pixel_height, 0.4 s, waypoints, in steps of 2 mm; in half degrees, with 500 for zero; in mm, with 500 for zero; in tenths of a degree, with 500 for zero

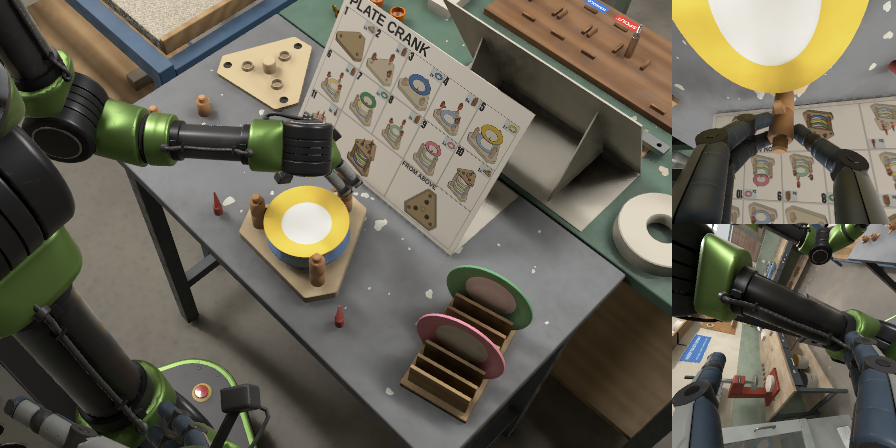R -189 599 202, -76 32 57, 51 83 21, 126, tips 0 -75 146, 12 74 147, -12 74 147. L 13 1048 790, 40 90 19, -47 2 88, 18, tips 0 17 146, 12 -20 146, -12 -17 146. Base. Camera 2019, 0 84 55, 100 0 0

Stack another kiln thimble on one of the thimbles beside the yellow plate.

R103419710 L343173486500500500505t500503500i500497500m500497500 B500500500
